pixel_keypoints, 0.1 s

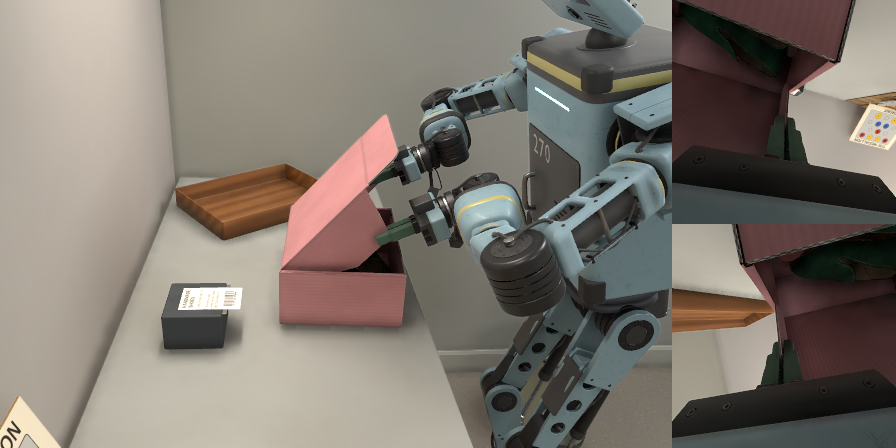R 74 -102 1420, -92 36 14, 2 42 -91, 3. L 88 25 1152, -92 37 11, 9 47 -88, 3. Base. Camera 713, 4 -90 -43

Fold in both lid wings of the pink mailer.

R583437520534451510534456515 L608520520549545514547539509 B500500500
